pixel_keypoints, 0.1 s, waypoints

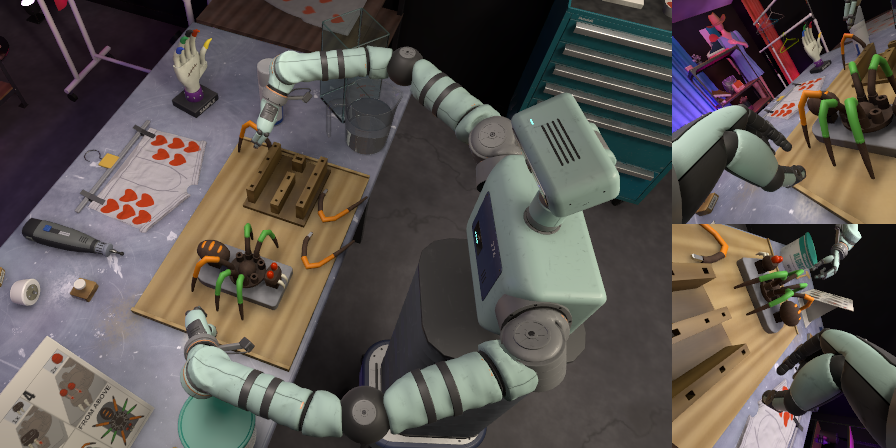R -203 -219 1351, -43 43 80, -22 81 -55, 13, tips 12 22 104, 13 57 105, 6 37 62. L -272 209 1103, 2 18 98, 59 79 -15, 12, tips 13 -22 104, 13 -57 106, 6 -37 62. Base. Camera 2173, 5 -55 -83

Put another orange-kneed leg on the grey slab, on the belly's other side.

R440305531430337533424352531t500500500i500500500m500500500 L356646500377656500367633500t500500500i500500499m500500500 B500500500
